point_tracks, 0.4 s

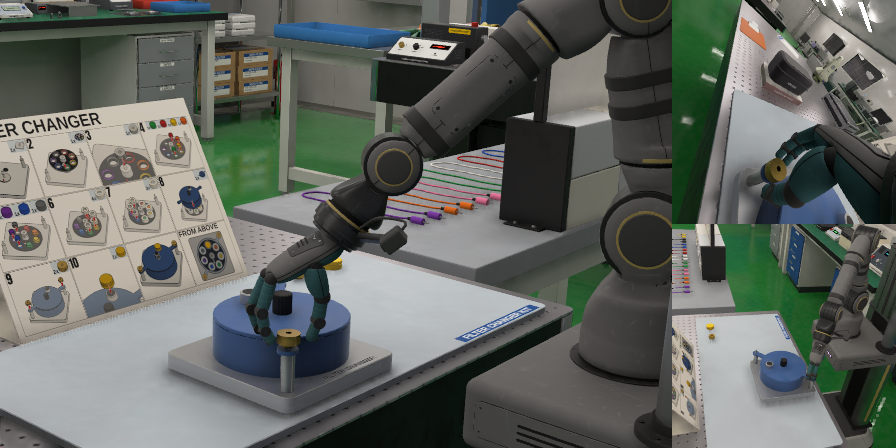R -50 119 1232, -4 96 26, -99 0 -16, 34, tips 12 16 105, 20 62 105, 6 63 106. Base. Camera 537, 4 -97 -26
0: (293.0, 226.4, 1.201)
1: (313.7, 330.7, 1.237)
2: (265.0, 331.6, 1.228)
3: (0.012, 0.016, 0.105)
4: (0.020, 0.062, 0.105)
5: (0.006, 0.063, 0.106)
base: (0.000, 0.000, 0.000)

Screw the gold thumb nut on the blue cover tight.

0: (292.6, 226.8, 1.199)
1: (308.1, 326.9, 1.248)
2: (268.7, 336.4, 1.215)
3: (0.013, 0.015, 0.105)
5: (0.006, 0.063, 0.105)
